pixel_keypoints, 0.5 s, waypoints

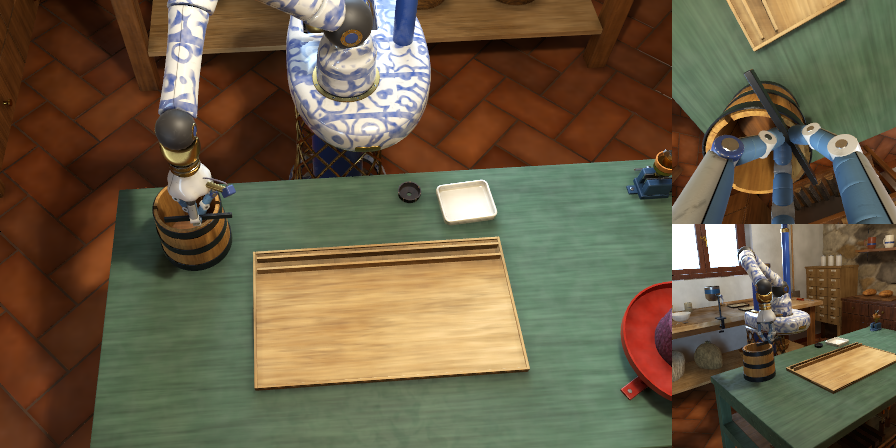R -292 -22 1500, 0 60 80, -79 49 -36, 1, tips 0 -7 145, 11 7 146, -6 2 145. Base. Camera 1442, 0 -54 -84

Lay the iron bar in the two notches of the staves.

R335396524353444525338456521t500518488i474484480m524488481 B500500500
